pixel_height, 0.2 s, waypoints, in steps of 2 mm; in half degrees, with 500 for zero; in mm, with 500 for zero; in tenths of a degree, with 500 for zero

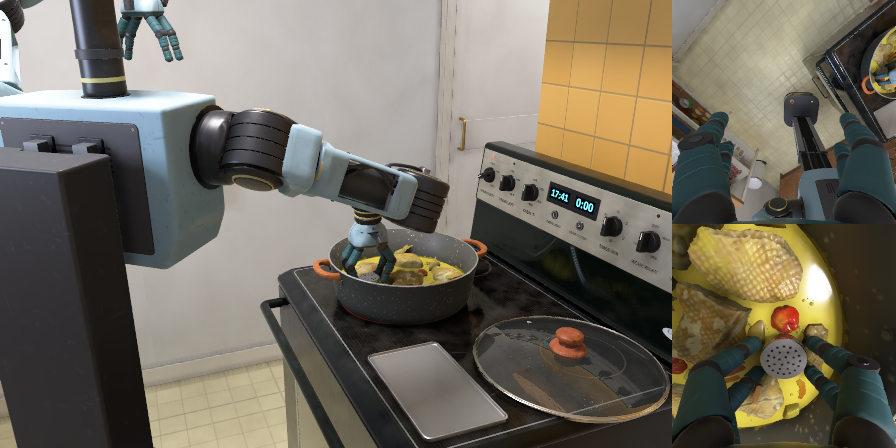R 62 559 1194, 0 100 0, -95 0 -31, 46, tips 19 -31 131, 19 31 131, -19 31 131, -19 -31 131. L -411 75 1312, 0 100 0, 94 0 -34, 112, tips 19 66 131, 19 -66 131, -19 -66 131, -19 66 131. Base. Camera 1535, -1 34 94, 100 2 0

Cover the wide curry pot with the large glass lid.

R367275490500500500502t500497501i500502500m500502500r500498500 L147054730500500500500 B500500500
